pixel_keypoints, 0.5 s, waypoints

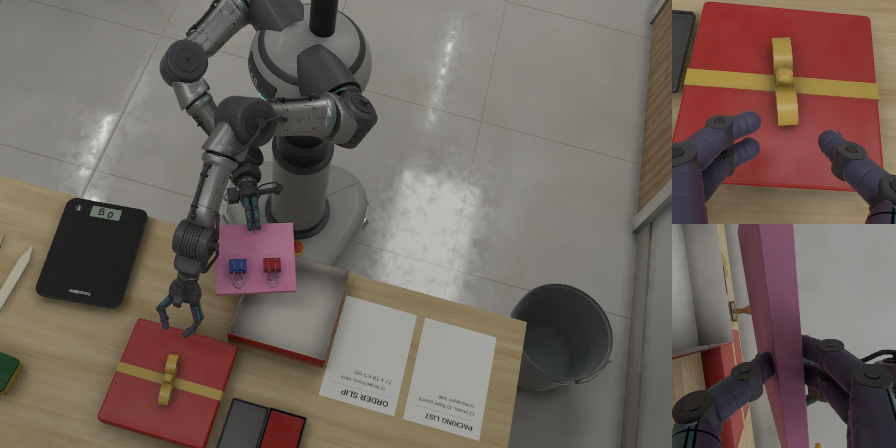R -158 8 1424, 18 82 -54, 6 -56 -83, 7, tips 0 -9 95, 8 10 97, -8 9 97. L -279 185 1310, -24 91 33, -96 -27 4, 28, tips 0 22 95, 8 -16 96, -8 -16 96. Camera 1394, 9 -45 -89

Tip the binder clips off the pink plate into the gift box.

R418453490438529491437520495t500516492i500485493m500485493 L353568501328651501356663501t500498501i500498501m500498501
